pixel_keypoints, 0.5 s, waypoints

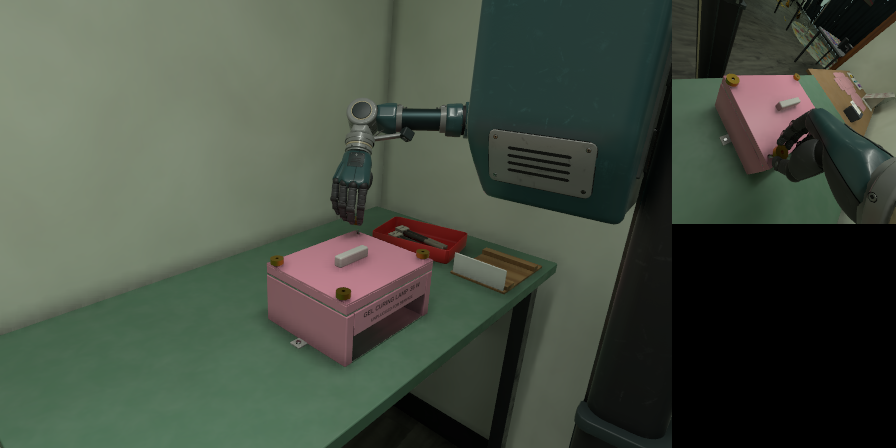R 49 -17 1035, -3 94 34, -19 33 -92, 18, tips 16 30 124, 21 62 126, 4 64 126, -12 57 122, -27 59 109. Camera 1322, 3 -93 -36

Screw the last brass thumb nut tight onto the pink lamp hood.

R524414505523491498521496512t500508498i500495499m500497499r500500500
